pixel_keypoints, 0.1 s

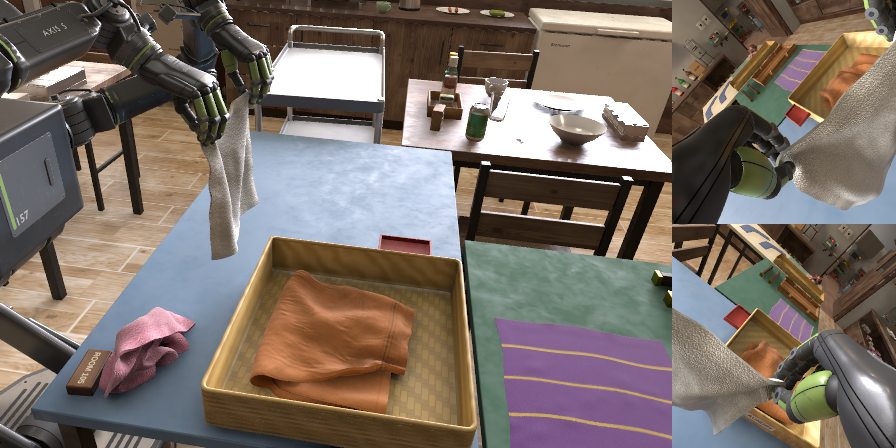R -214 -148 882, 13 86 50, 99 -6 -15, 0, tips 17 43 122, 21 57 125, 4 58 125, -12 53 122, -28 55 109. L -172 -252 1063, 10 89 45, -86 -15 49, 0, tips 15 -43 122, 21 -58 125, 4 -57 124, -12 -54 122, -28 -57 109. Base. Camera 667, 5 -85 -52

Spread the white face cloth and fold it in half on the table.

R350256500364366500375364500t500510496i499492497m500497499r500500500l500500500 L402216500t502492497i499506498m500502499r500500500
